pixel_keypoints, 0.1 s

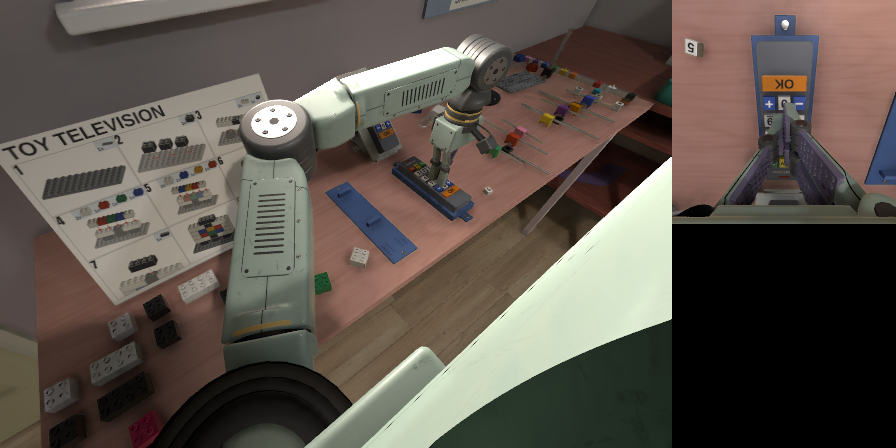R 241 -113 661, 0 63 78, -82 45 -36, 0. Base. Camera 496, 0 -63 -78

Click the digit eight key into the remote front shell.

R619355495604422495598427495 B500500500
